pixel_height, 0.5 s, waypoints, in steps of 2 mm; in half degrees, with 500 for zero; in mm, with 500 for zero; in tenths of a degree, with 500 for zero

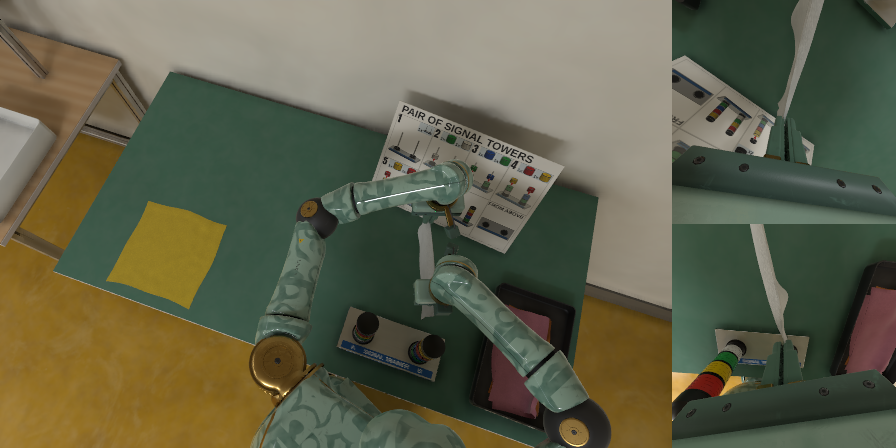R 219 1006 190, 2 100 0, 100 -2 -1, 2. L 225 1009 394, -1 100 0, -100 -1 1, 2. Base. Camera 2005, 0 94 35, 100 0 0

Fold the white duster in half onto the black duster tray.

R432301500500500500501 L428218498500500500502 B537420389
